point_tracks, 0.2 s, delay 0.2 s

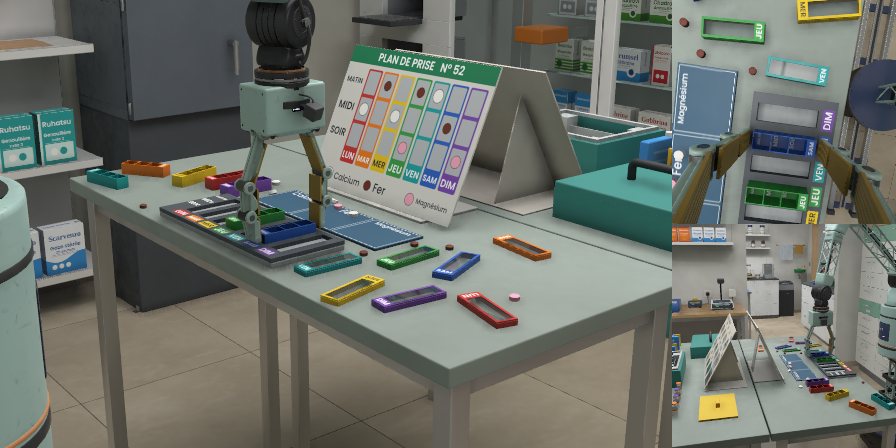R -85 -1 1685, 1 95 30, -79 19 -58, 118. Base. Camera 546, -1 -95 -30
0: (282.9, 153.2, 1.650)
1: (317.4, 214.7, 1.725)
2: (250.3, 230.0, 1.645)
base: (0.000, 0.000, 0.000)

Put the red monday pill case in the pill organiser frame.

0: (278.3, 134.3, 1.666)
1: (312.8, 196.0, 1.741)
2: (246.1, 210.3, 1.661)
